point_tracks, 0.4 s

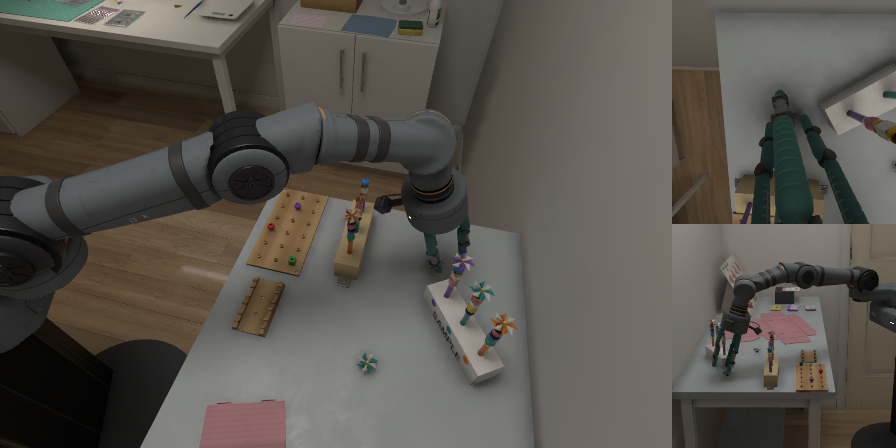R 211 55 744, 31 56 77, 49 60 -63, 53. Base. Camera 647, 1 -64 -77
0: (436.9, 215.5, 0.651)
1: (431.0, 239.3, 0.767)
2: (455.9, 263.4, 0.721)
base: (0.000, 0.000, 0.000)

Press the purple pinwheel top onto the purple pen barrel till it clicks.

0: (436.6, 217.5, 0.654)
1: (431.4, 240.8, 0.769)
2: (456.2, 264.8, 0.723)
